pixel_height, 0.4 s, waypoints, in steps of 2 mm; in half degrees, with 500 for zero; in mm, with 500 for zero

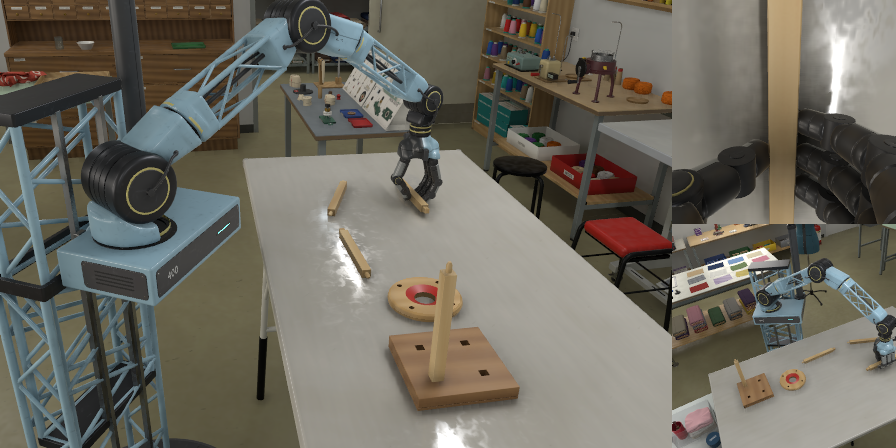R 246 701 1687, 0 100 0, 98 0 21, 16, tips 0 -22 176, 30 17 179, 0 18 178, -30 19 178. Camera 1683, 1 43 90, 100 -3 0

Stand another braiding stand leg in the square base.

R423183522486465501485t500521492i500487496m500489496r500489496
